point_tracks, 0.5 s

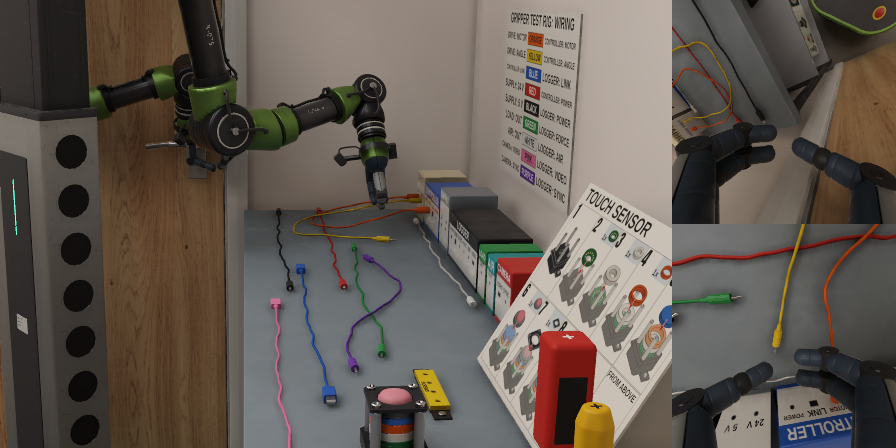R 95 -37 2077, 13 93 33, -7 -32 94, 20, tips 0 -19 129, 12 18 130, -12 18 130. L -272 -129 2287, 49 83 27, -78 28 56, 14, tips 0 16 129, 12 -15 131, -12 -15 131. Base. Camera 527, 1 -97 -23
0: (373.3, 151.1, 2.037)
1: (381.1, 208.3, 2.058)
2: (378.9, 202.5, 2.096)
3: (0.000, -0.019, 0.129)
4: (0.012, 0.018, 0.130)
5: (-0.012, 0.018, 0.130)
10: (191.4, 123.8, 2.255)
11: (213.4, 170.1, 2.297)
12: (223.8, 165.6, 2.278)
13: (0.000, 0.016, 0.129)
14: (0.012, -0.015, 0.131)
15: (-0.012, -0.015, 0.131)
base: (0.000, 0.000, 0.000)

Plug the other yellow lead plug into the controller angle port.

0: (377.0, 178.6, 2.055)
1: (378.3, 236.5, 2.068)
2: (381.6, 229.8, 2.112)
3: (0.000, -0.023, 0.129)
4: (0.012, 0.021, 0.130)
5: (-0.012, 0.021, 0.130)
10: (191.3, 123.8, 2.255)
11: (213.4, 170.1, 2.297)
12: (223.7, 165.6, 2.278)
